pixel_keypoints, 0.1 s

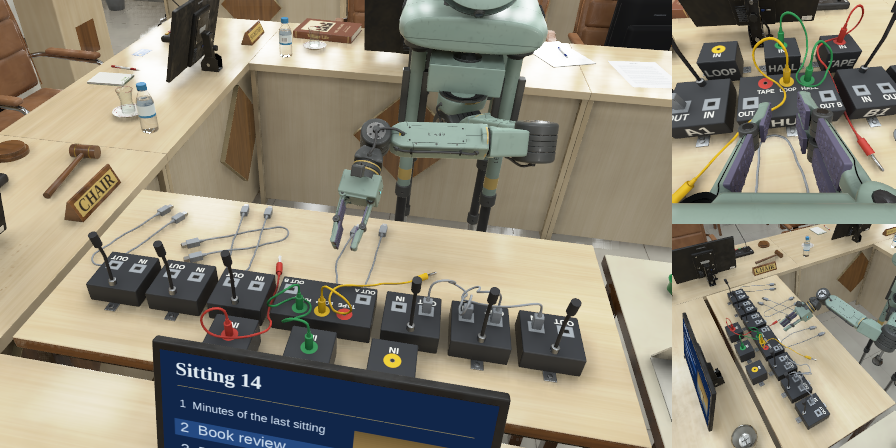R 20 32 1131, -27 90 -34, -95 -20 24, 29. Base. Camera 827, 1 -80 -60

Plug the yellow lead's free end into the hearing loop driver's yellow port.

R537441491529523504508514507
